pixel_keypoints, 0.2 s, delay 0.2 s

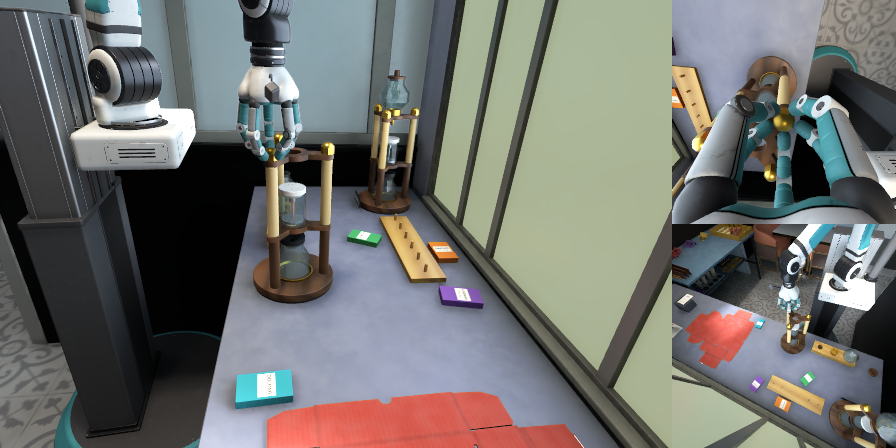R -123 -140 732, -4 90 44, -74 -32 59, 30, tips 0 -22 147, 22 -7 147, 13 18 146, -14 20 147, -21 -7 147. Base. Camera 531, 4 -90 -43

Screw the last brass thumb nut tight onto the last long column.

R432289501436392503433385498t500503500i497501500m499498500r506493499l501501500 B500500500
